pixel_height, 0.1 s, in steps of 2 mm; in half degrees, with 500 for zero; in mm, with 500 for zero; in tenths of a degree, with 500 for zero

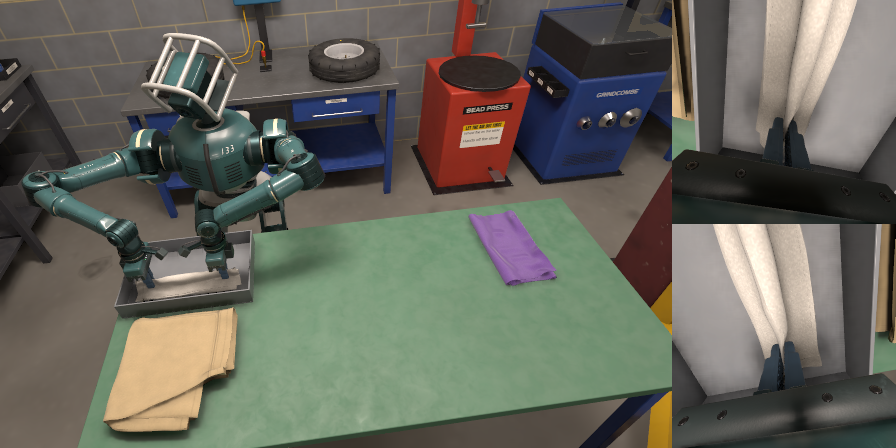R -603 962 789, 1 100 0, 13 -1 -99, 4. L -383 961 816, 0 100 -1, -13 1 99, 5. Base. Camera 1823, -3 69 73, 100 5 0

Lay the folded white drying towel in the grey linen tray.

R150284430500500500497 L224274430500500500499 B500500500
